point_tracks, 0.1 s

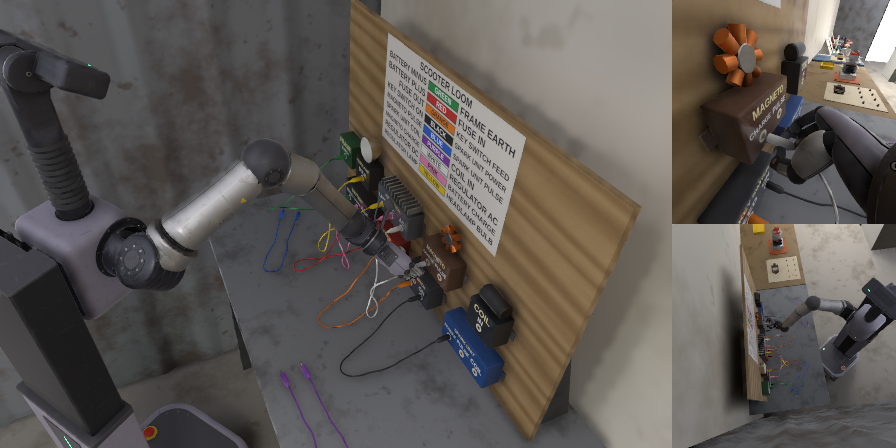R 194 105 1230, 68 34 65, 38 59 -71, 0, tips 12 30 91, 16 45 91, 6 38 52, -8 36 47. Base. Camera 1062, 0 -76 -65
0: (387.3, 252.3, 1.151)
1: (417.0, 265.6, 1.237)
2: (421.3, 271.2, 1.223)
3: (0.012, 0.030, 0.091)
4: (0.016, 0.045, 0.091)
5: (0.006, 0.038, 0.052)
6: (-0.008, 0.036, 0.047)
base: (0.000, 0.000, 0.000)

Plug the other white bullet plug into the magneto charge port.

0: (390.4, 249.9, 1.156)
1: (420.0, 262.9, 1.241)
2: (424.3, 268.5, 1.227)
3: (0.018, 0.054, 0.073)
4: (0.021, 0.023, 0.073)
5: (0.005, 0.038, 0.053)
